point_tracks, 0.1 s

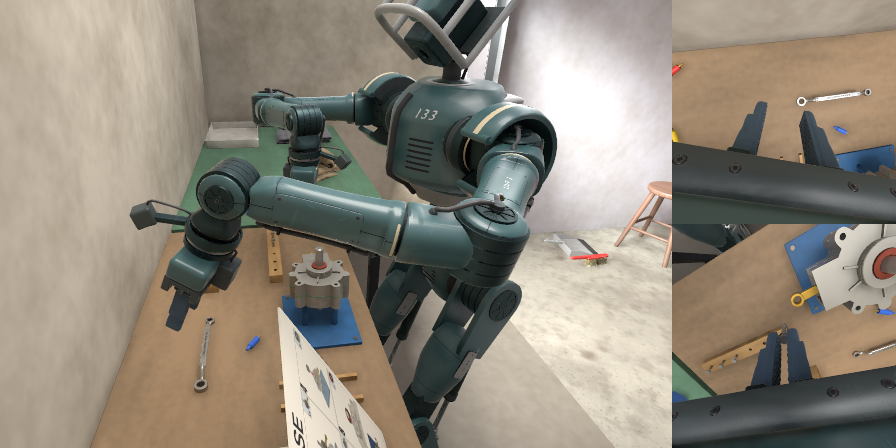R -68 -22 961, -2 90 44, -6 44 -89, 9. L -212 120 602, -42 77 47, 18 -44 88, 38. Base. Camera 598, 2 -90 -44
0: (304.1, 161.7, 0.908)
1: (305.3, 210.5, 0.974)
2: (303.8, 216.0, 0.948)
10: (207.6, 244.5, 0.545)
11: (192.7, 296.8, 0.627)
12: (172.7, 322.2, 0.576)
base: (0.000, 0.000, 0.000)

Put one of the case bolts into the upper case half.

0: (310.6, 160.5, 0.888)
1: (309.8, 211.5, 0.949)
2: (312.4, 215.2, 0.932)
10: (207.5, 244.8, 0.545)
11: (192.6, 297.0, 0.627)
12: (172.5, 322.5, 0.576)
